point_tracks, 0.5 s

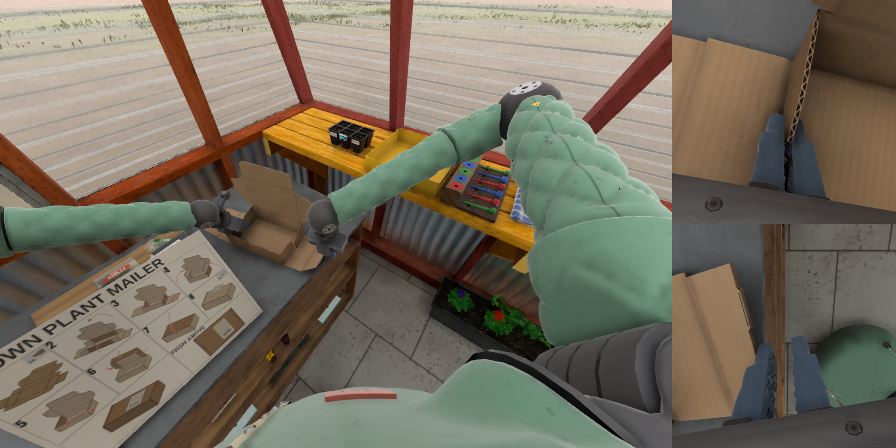R -20 101 749, 5 57 82, 92 30 -27, 14. L -356 5 881, 23 17 96, 92 28 -27, 3. Base. Head -13 47. Camera 1478, 0 -67 -74
0: (326.1, 234.0, 0.651)
1: (324.5, 251.4, 0.754)
2: (333.8, 254.8, 0.745)
10: (222.7, 218.7, 0.766)
11: (246.9, 225.1, 0.878)
12: (242.2, 223.5, 0.884)
base: (0.000, 0.000, 0.000)
head: (-0.221, 0.822)

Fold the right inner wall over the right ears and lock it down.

0: (301.9, 227.4, 0.609)
1: (297.9, 234.2, 0.732)
2: (324.3, 244.4, 0.711)
10: (223.8, 219.6, 0.768)
11: (247.2, 225.7, 0.881)
12: (243.1, 224.3, 0.886)
